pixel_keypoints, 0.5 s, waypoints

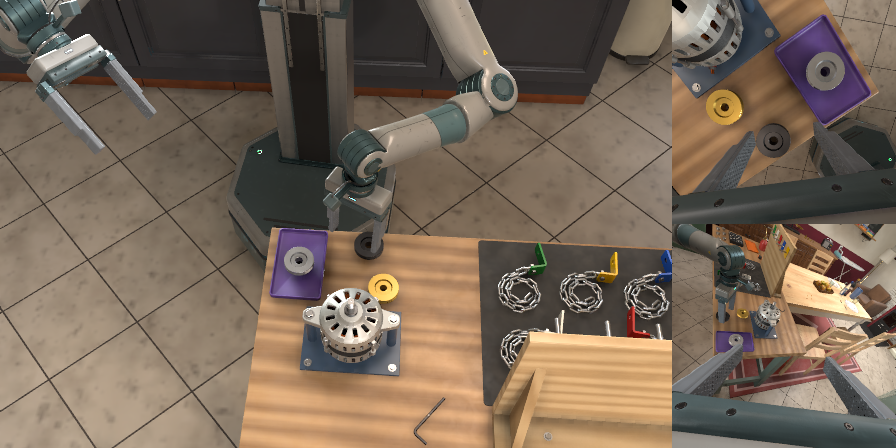R -374 -169 1251, 63 76 17, -45 53 -72, 128. L 40 24 1519, -3 59 81, -86 -43 29, 92. Camera 2215, -3 -54 -84

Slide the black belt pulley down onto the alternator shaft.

R241274500 L532463501508497503555524505
